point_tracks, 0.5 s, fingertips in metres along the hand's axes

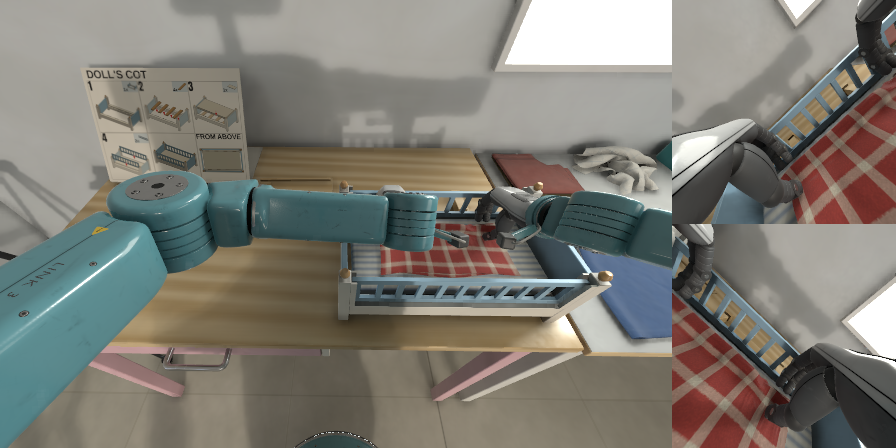R 311 4 552, 0 49 87, 1 -87 49, 27, tips 15 25 124, 21 68 125, 4 68 125. L 106 1 553, 0 49 87, -1 87 -49, 27, tips 15 -26 124, 21 -68 125, 4 -68 125. Base. Head 0 49. Camera 1297, 0 -66 -75
0: (518.7, 190.3, 0.448)
1: (487.2, 235.0, 0.540)
2: (481.2, 215.1, 0.564)
3 thumb: (0.015, 0.025, 0.124)
4 index: (0.021, 0.068, 0.125)
5 middle: (0.004, 0.068, 0.125)
10: (397.7, 188.5, 0.449)
11: (386.9, 233.3, 0.542)
12: (385.0, 213.6, 0.565)
13 thumb: (0.015, -0.026, 0.124)
14 index: (0.021, -0.068, 0.125)
15 middle: (0.004, -0.068, 0.125)
base: (0.000, 0.000, 0.000)
head: (-0.001, 0.849)

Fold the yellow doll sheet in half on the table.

0: (527.6, 175.9, 0.427)
1: (494.0, 226.4, 0.517)
2: (487.1, 206.7, 0.541)
3 thumb: (0.015, 0.026, 0.125)
4 index: (0.021, 0.067, 0.125)
10: (401.2, 174.2, 0.427)
11: (389.6, 225.0, 0.517)
12: (387.2, 205.4, 0.542)
14 index: (0.021, -0.068, 0.126)
15 middle: (0.004, -0.067, 0.126)
